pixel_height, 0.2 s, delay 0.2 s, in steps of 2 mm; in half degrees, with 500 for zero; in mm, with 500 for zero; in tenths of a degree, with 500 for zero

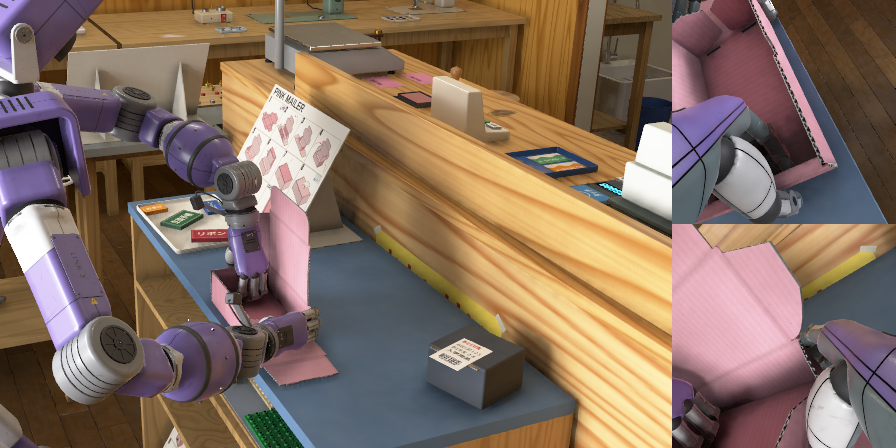R -88 831 1593, -29 34 89, 95 0 31, 96, tips -17 -16 112, 22 121 114, 5 115 124, -13 118 118. L -173 852 1757, -23 90 37, -49 -43 76, 15, tips 14 -31 124, 21 -60 122, 4 -62 120, -12 -67 120. Base. Camera 1670, 1 37 93, 100 -3 0

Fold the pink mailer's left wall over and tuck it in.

R273318420501500500500t501511503i500498502m500495502r501493503 L234292405502500503531t501508500i500478504m499475506r500488503 B500500500
